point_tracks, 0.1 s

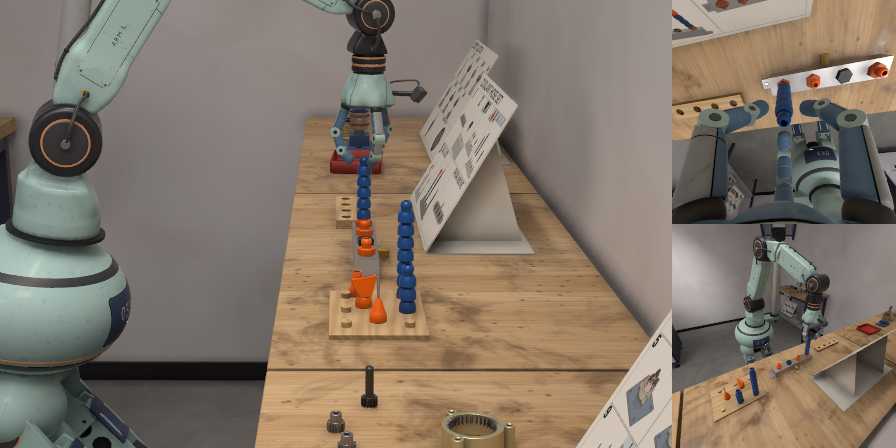R 54 -120 1986, -2 97 26, -65 19 -74, 42, tips 0 -28 146, 25 15 146, -25 15 147. Base. Camera 1410, 0 -97 -25
0: (367.1, 87.9, 1.955)
1: (376.1, 152.9, 2.009)
2: (354.3, 157.9, 1.963)
3: (0.000, -0.028, 0.146)
4: (0.025, 0.015, 0.146)
5: (-0.025, 0.015, 0.147)
base: (0.000, 0.000, 0.000)

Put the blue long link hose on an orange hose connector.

0: (369.5, 77.1, 1.925)
1: (379.4, 143.4, 1.979)
2: (357.4, 148.3, 1.933)
